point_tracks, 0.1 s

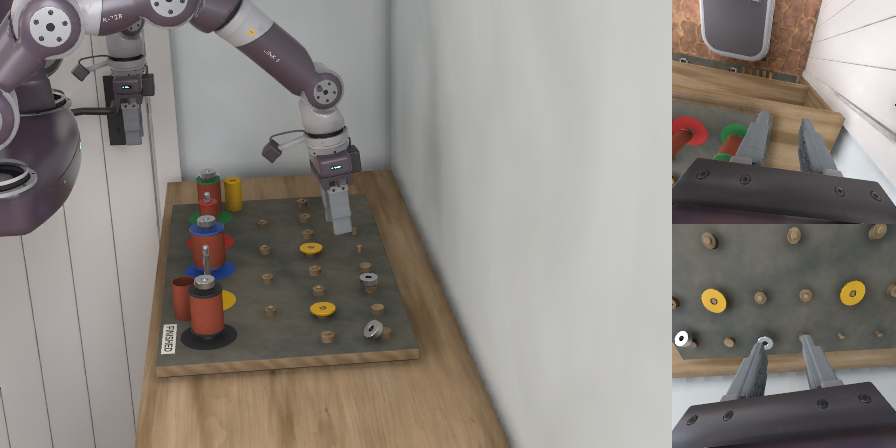R 4 -8 1710, 13 90 42, -23 -38 89, 44. L -383 -170 2037, 3 92 40, -10 -40 91, 38. Base. Camera 798, -2 -92 -39
0: (327.2, 148.6, 1.659)
1: (342.1, 225.9, 1.681)
2: (332.6, 210.7, 1.738)
10: (127.2, 72.3, 1.989)
11: (134.7, 128.7, 2.063)
12: (132.5, 138.5, 2.010)
base: (0.000, 0.000, 0.000)

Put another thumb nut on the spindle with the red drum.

0: (343.8, 170.9, 1.645)
1: (365.6, 246.6, 1.669)
2: (353.0, 231.1, 1.725)
10: (127.4, 72.3, 1.988)
11: (134.9, 128.8, 2.063)
12: (132.7, 138.5, 2.010)
